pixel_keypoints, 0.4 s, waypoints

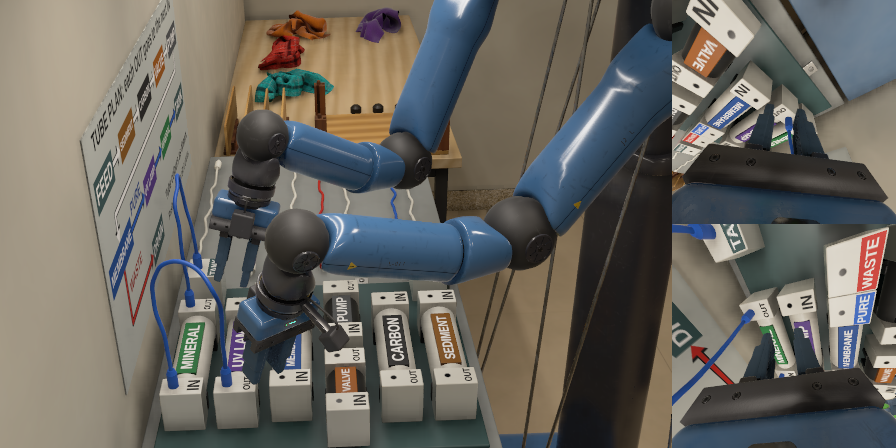R -158 76 1342, -23 91 33, 97 23 5, 29. L -95 187 1159, -22 75 63, -76 27 -59, 29. Base. Camera 848, -3 -88 -48

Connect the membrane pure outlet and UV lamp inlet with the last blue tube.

R421440575389512596417519603 L450571530427694510458681508 B500500500
